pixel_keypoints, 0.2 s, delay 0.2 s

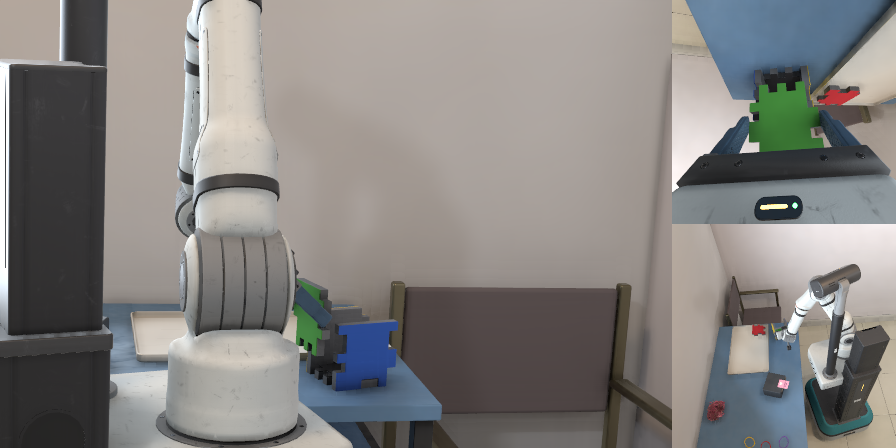R -44 123 1629, 63 64 44, -45 -16 88, 96. Base. Camera 1278, 5 -99 -16

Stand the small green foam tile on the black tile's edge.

R416572504487662505456635503 B500500500
